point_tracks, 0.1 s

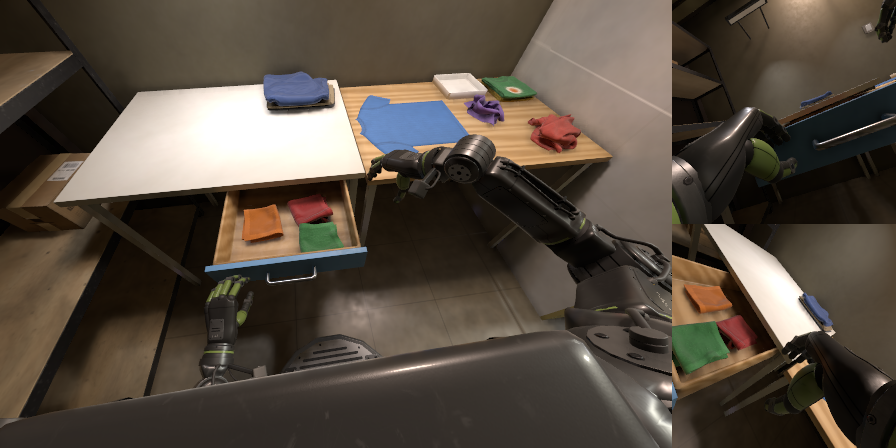R 127 -97 587, -13 42 90, -66 -71 24, 76, tips 15 1 125, 21 93 126, 4 93 126, -13 93 122, -28 94 107. L -232 168 582, 10 -35 93, 18 93 33, 29, tips 15 -26 124, 21 -68 125, 4 -71 125, -13 -70 122, -28 -73 109. Base. Head -8 55. Camera 1314, 0 -57 -82
0: (401.7, 154.1, 0.480)
1: (396.9, 198.8, 0.576)
2: (370.8, 174.0, 0.599)
3: (0.015, 0.001, 0.125)
4: (0.021, 0.093, 0.126)
5: (0.004, 0.093, 0.126)
6: (-0.013, 0.093, 0.122)
7: (-0.028, 0.094, 0.107)
10: (218.8, 323.1, 0.470)
11: (248.8, 295.5, 0.590)
12: (242.9, 279.8, 0.574)
13: (0.015, -0.026, 0.124)
14: (0.021, -0.068, 0.125)
15: (0.004, -0.071, 0.125)
16: (-0.013, -0.070, 0.122)
17: (-0.028, -0.073, 0.109)
base: (0.000, 0.000, 0.000)
head: (-0.140, 0.959)

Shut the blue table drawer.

0: (407.2, 154.2, 0.479)
1: (400.3, 199.2, 0.575)
2: (375.5, 172.4, 0.600)
3: (0.015, 0.000, 0.125)
5: (0.004, 0.094, 0.125)
6: (-0.013, 0.094, 0.122)
7: (-0.028, 0.095, 0.107)
10: (223.0, 324.1, 0.484)
11: (250.9, 296.3, 0.604)
12: (244.5, 281.0, 0.587)
13: (0.015, -0.024, 0.124)
15: (0.004, -0.070, 0.125)
16: (-0.013, -0.071, 0.122)
